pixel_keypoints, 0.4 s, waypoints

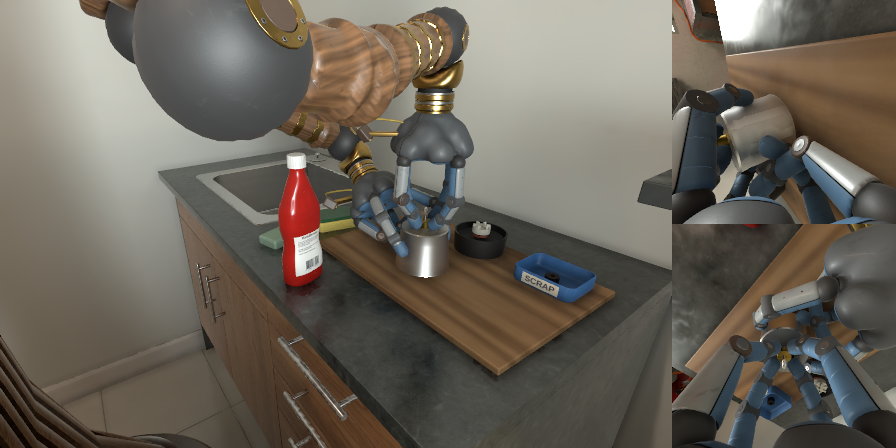R 156 -13 671, 2 92 40, 83 -24 51, 22, tips 0 -19 179, 20 0 179, 0 22 179, -21 0 178. L 141 54 731, 43 83 -36, -82 53 22, 13, tips 0 -37 113, 71 2 179, -2 -70 179, 22 0 130. Base. Camera 365, -2 -92 -40

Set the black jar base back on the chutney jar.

R607358499585470476615453518t500474500i525500500m500525500r474500500 L543467500568546499576538503t500503509i480489497m510519497r504501488 B500500500
